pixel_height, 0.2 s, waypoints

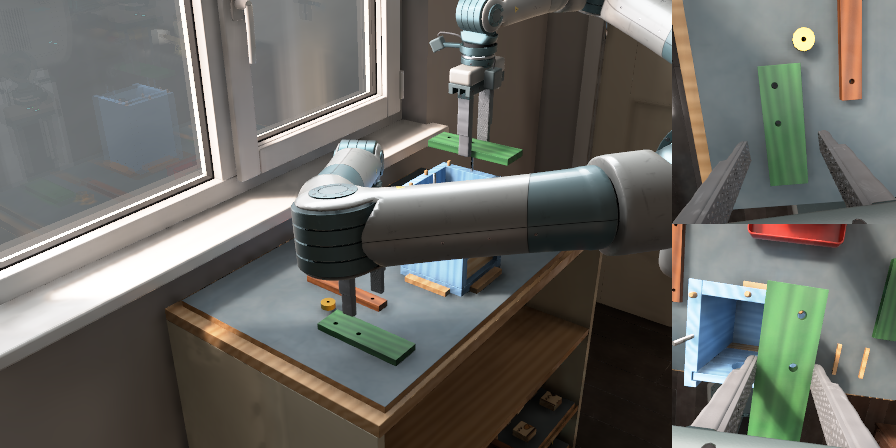R 255 534 1372, 0 100 0, 65 0 76, 58. L 20 707 1096, 1 100 0, 60 0 80, 76. Base. Camera 816, -2 45 89, 100 4 0

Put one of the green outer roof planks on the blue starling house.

R473143282500500501489 L363309081500506501500 B500500500
